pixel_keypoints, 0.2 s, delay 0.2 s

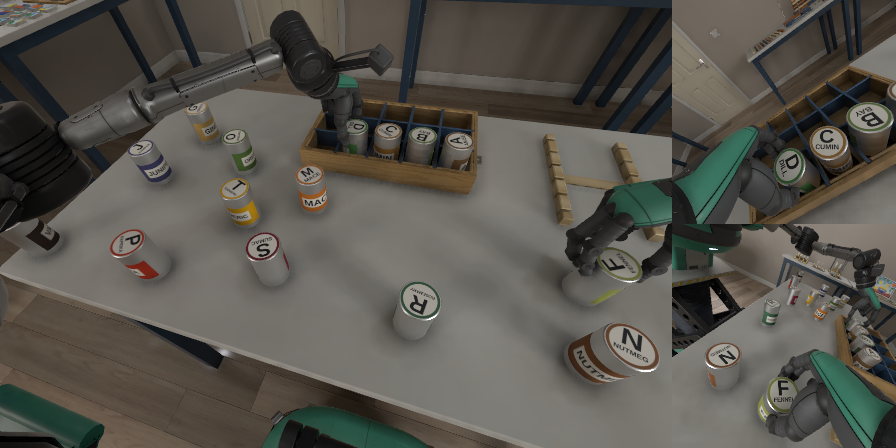R 356 56 384, -3 80 60, -96 -20 20, 47, tips 15 13 125, 24 74 126, 6 76 126, -10 41 66, -21 39 60. L 26 -182 577, 15 62 77, -29 78 -56, 39, tips 15 -19 124, 24 -76 125, 6 -70 125, -10 -43 56, -22 -42 51. Base. Head 17 43. Camera 1244, -5 -61 -79

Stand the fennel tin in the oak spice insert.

R838441497793569502750556493t501518498i499494499m500493498r500500497l501500497 L504268503508373505515349500t500501500i500499500m500499500r500500500l500500500 B500500500 E499499
